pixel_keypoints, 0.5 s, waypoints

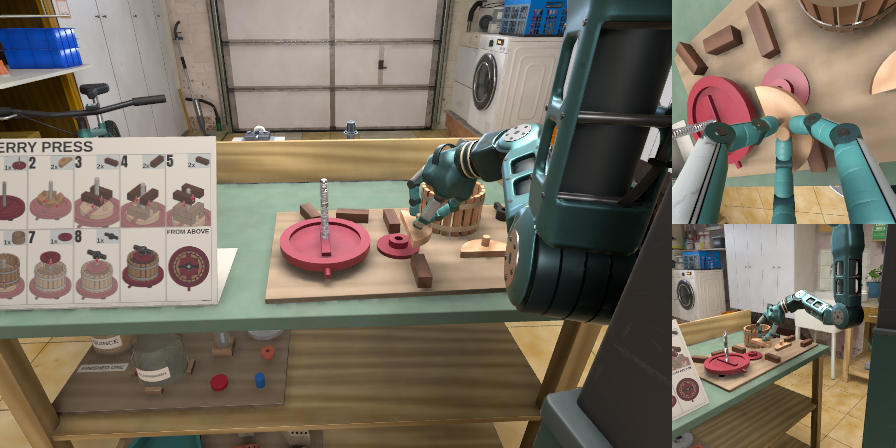R 163 -15 755, -29 60 74, 56 74 -38, 13, tips 0 -15 151, 13 8 152, -12 7 152. Base. Camera 458, 0 -88 -47

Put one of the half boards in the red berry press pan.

R553400522525461515531472522t500508496i488493493m512494494 B500500500
